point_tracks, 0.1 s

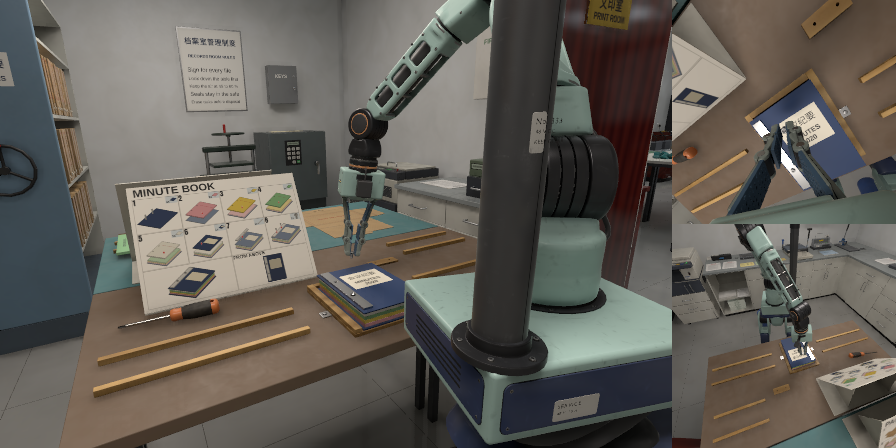R 40 53 903, -11 96 26, 99 7 14, 9. Base. Camera 411, -3 -96 -27
0: (358.2, 195.9, 0.872)
1: (345.8, 245.1, 0.901)
2: (358.0, 245.9, 0.905)
base: (0.000, 0.000, 0.000)

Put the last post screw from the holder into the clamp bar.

0: (352.9, 199.8, 0.850)
1: (341.2, 250.8, 0.874)
2: (349.5, 251.2, 0.880)
